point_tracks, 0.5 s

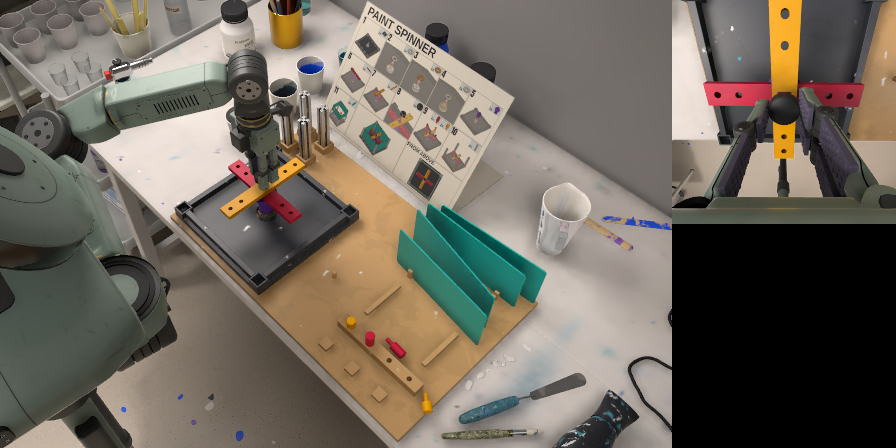R -148 -103 1380, 1 60 80, 69 58 -44, 30. Camera 1195, -1 -61 -80
0: (254.3, 128.1, 1.285)
1: (252.4, 164.4, 1.392)
2: (268.5, 178.0, 1.369)

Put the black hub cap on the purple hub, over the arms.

0: (255.1, 132.6, 1.295)
1: (254.4, 169.4, 1.400)
2: (267.8, 180.9, 1.381)
